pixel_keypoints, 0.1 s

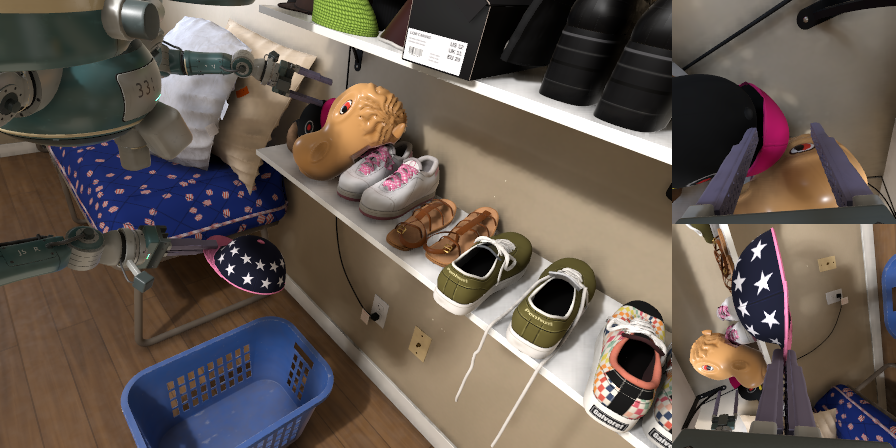R -255 46 868, 71 2 70, -55 65 53, 1. L -36 -371 1207, 92 23 33, 40 -63 -67, 60. Camera 1421, 12 -83 -55

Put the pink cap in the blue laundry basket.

R314533500375528502373536498 L447281500493284501482320500
